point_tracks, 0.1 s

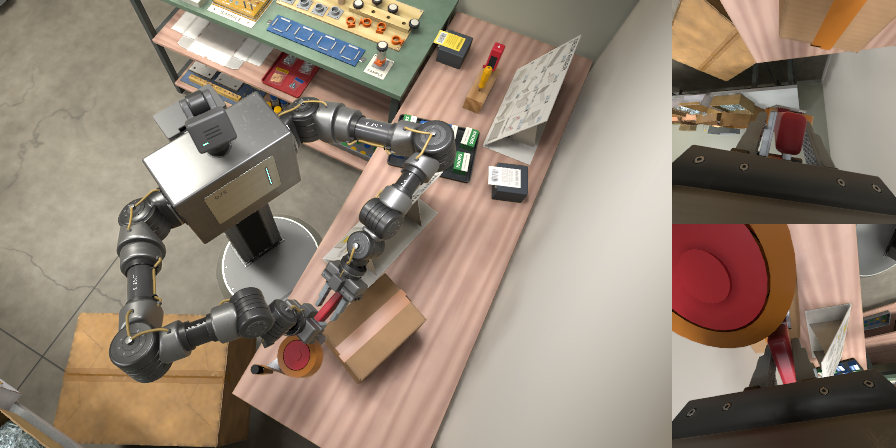R -47 256 1201, 43 20 88, -67 -58 46, 22. L -22 222 1195, -46 82 35, 68 58 -46, 47. Base. Camera 2342, -2 -38 -92
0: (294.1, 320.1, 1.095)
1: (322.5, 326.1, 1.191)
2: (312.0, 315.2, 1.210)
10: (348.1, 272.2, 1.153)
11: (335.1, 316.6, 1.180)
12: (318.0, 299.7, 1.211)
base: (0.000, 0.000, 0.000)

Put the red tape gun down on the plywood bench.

0: (294.1, 319.4, 1.094)
1: (319.6, 322.9, 1.195)
2: (314.6, 317.8, 1.204)
10: (353.5, 262.6, 1.143)
11: (340.4, 307.6, 1.170)
12: (323.0, 290.8, 1.200)
